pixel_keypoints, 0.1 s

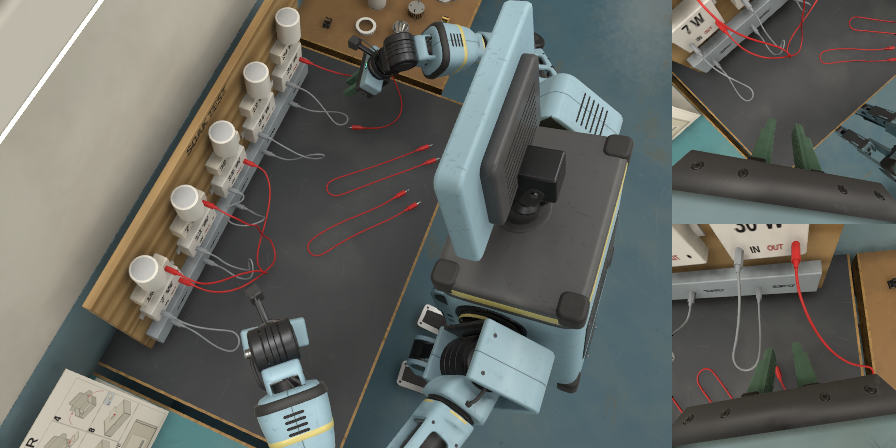R 36 -349 1541, -53 19 83, 21 -91 35, 24. L -115 204 1152, -9 7 99, 98 -20 10, 24. Base. Camera 1446, 1 -36 -93

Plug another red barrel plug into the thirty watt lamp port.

R552289522522329519525308519 L438669500450654500428661500
